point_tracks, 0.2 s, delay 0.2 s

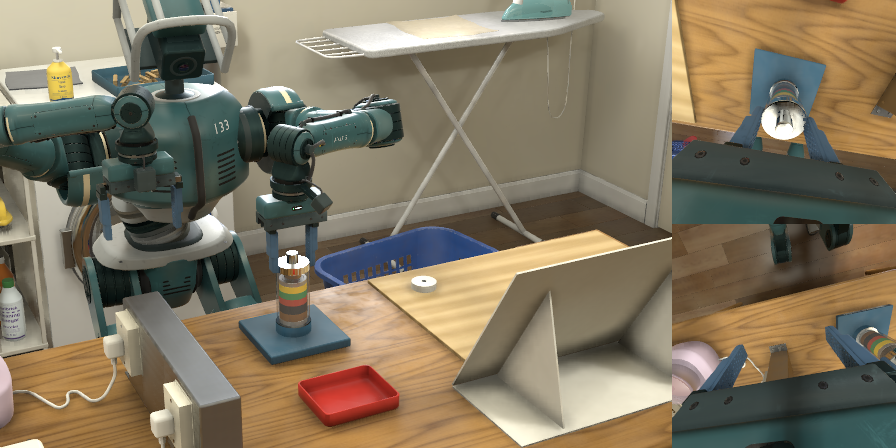R -328 3 1820, 0 92 38, 90 -17 41, 110. L -75 64 1829, 0 92 39, -91 16 -39, 56. Base. Camera 902, 0 -92 -38
0: (136.8, 157.9, 1.774)
1: (104.1, 231.6, 1.793)
2: (178.4, 218.6, 1.846)
10: (290.3, 194.7, 1.783)
11: (270.4, 264.3, 1.814)
12: (311.8, 256.4, 1.844)
base: (0.000, 0.000, 0.000)

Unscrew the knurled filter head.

0: (136.6, 157.7, 1.774)
1: (103.9, 231.4, 1.793)
2: (178.3, 218.3, 1.846)
10: (289.5, 194.6, 1.783)
11: (285.3, 268.3, 1.800)
12: (296.1, 252.4, 1.859)
